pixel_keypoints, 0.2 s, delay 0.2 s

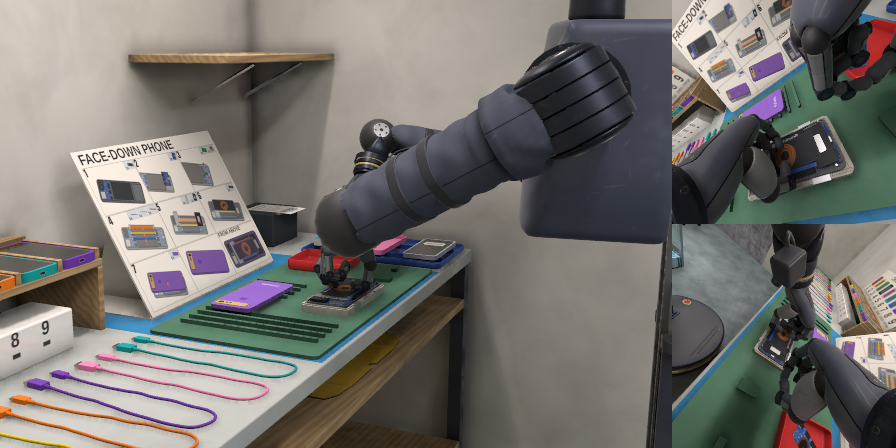R 52 45 1625, -1 98 20, -41 18 -90, 0, tips 17 39 106, 20 51 107, 7 44 69, -10 41 61, -22 40 55. L 15 116 1507, -2 98 21, 97 7 -23, 10, tips 17 -30 106, 18 -65 107, 6 -43 74, -10 -40 66, -21 -39 60. Base. Camera 1291, 0 -98 -20

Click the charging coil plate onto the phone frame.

R527439501529533500525536500t500502500i500499499m500500501r500500501l500500500 L508509502517612501497609502t502503502i499497502m500500500r500500500l500500500 B500500500
